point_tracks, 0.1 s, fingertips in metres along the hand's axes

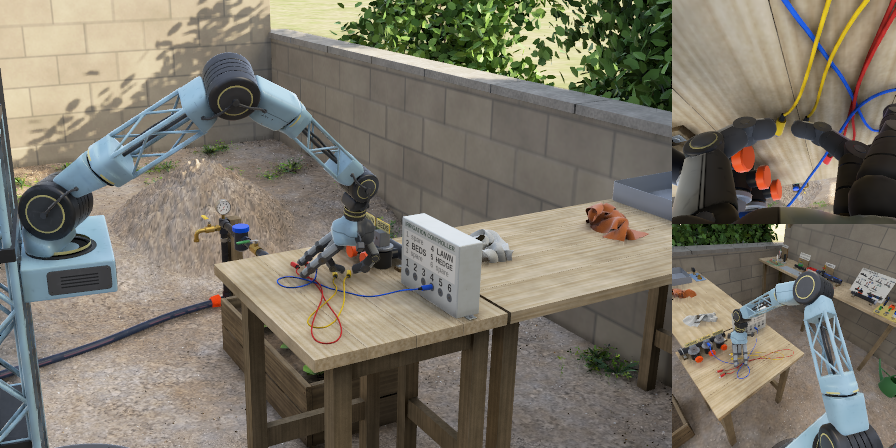R 33 129 2313, -9 86 51, -99 -1 -16, 18, tips 0 -22 158, 30 125 157, 0 19 160, -30 125 157. Camera 883, 0 -95 -32
0: (351.4, 232.9, 2.252)
1: (353.8, 270.3, 2.316)
2: (340.3, 270.3, 2.310)
3 thumb: (0.000, -0.022, 0.158)
4 index: (0.030, 0.125, 0.157)
5 middle: (0.000, 0.019, 0.160)
6 ring: (-0.030, 0.125, 0.157)

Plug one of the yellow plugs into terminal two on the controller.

0: (351.7, 235.0, 2.253)
1: (354.1, 272.3, 2.317)
2: (340.6, 272.3, 2.311)
3 thumb: (0.000, -0.021, 0.158)
6 ring: (-0.030, 0.124, 0.157)
